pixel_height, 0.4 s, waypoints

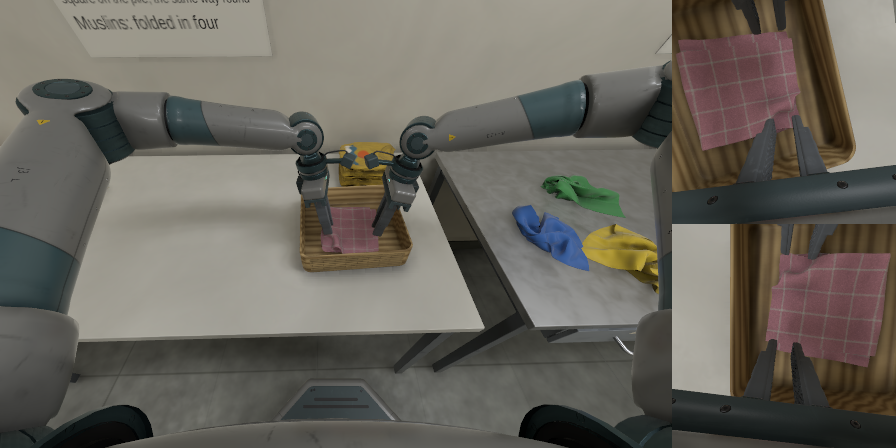R 115 487 409, -21 97 -10, 3 11 99, 20. L -22 485 415, 16 98 -12, -5 -11 -99, 23. Base. Head 0 49. Camera 574, 0 75 66, 100 0 0

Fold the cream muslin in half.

R376217102505500500500 L328215103504500500497 B500500500 E500499
